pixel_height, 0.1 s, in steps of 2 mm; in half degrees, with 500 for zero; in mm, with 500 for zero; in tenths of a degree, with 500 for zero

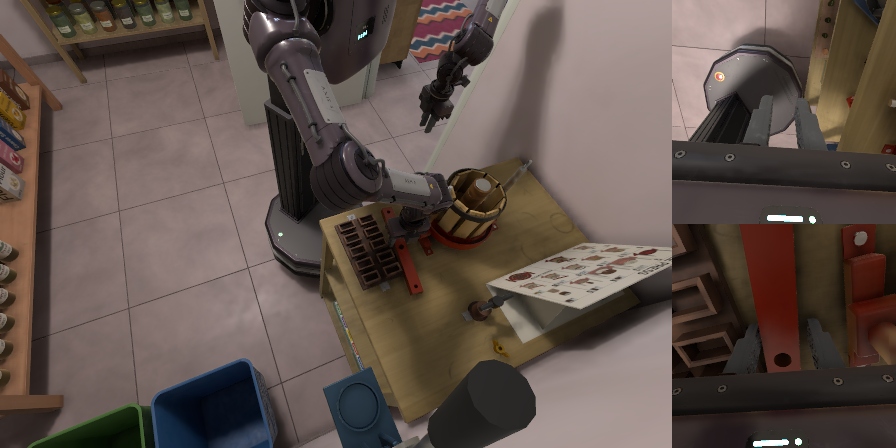R 250 844 412, 0 100 0, 97 0 23, 45. L 345 723 779, 0 100 0, 38 0 -93, 22. Base. Camera 1618, 6 87 48, 100 -6 0

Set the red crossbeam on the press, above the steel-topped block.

R398240387500500500460 B500500500
